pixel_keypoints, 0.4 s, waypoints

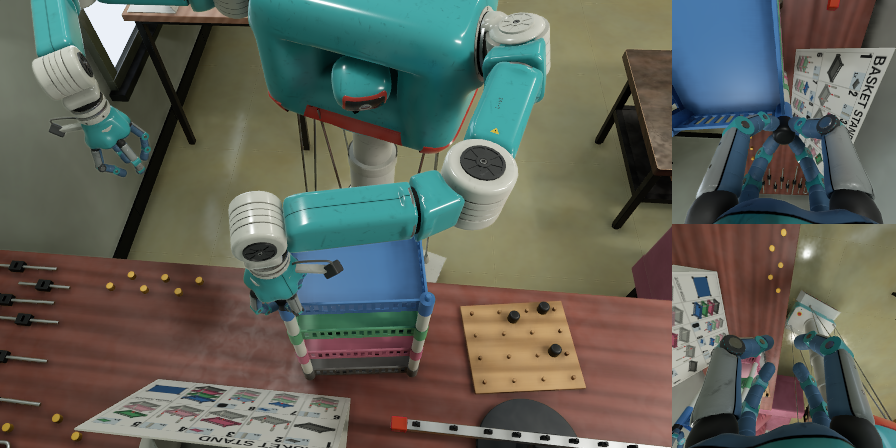R -391 -117 991, 19 58 79, 68 -66 32, 35, tips 0 -24 123, 24 0 123, 0 24 123, -24 0 123. L -85 118 812, 5 53 85, 67 61 -43, 18, tips 0 16 121, 16 0 122, 0 -16 122, -16 0 122. Base. Camera 1168, -6 -53 -85

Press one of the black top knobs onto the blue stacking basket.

R262339500286420501307397499t500500500i500500499m500499500r500500500 L433558501455625499437596503t500503499i503500499m500497499r497500500
